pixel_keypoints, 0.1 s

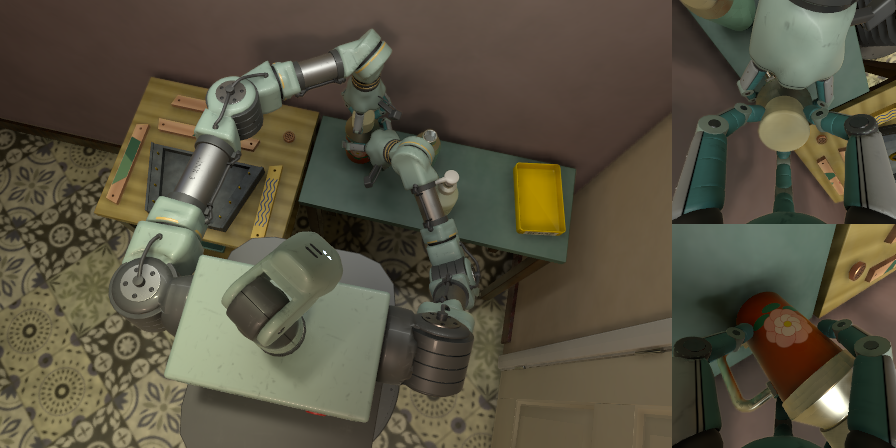R 75 -212 1297, -39 -30 87, -44 -77 -46, 82, tips 0 -46 146, 45 24 146, -44 23 147. L 64 -255 1205, 1 32 95, -25 92 -30, 46, tips 0 32 146, 27 -16 146, -24 -15 146. Base. Camera 1238, -1 -31 -95

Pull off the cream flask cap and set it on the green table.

R550391507535400504521358509t500512499i468486492m531487492 L528296497523353499528326496t500468485i461523474m536521475 B500500500
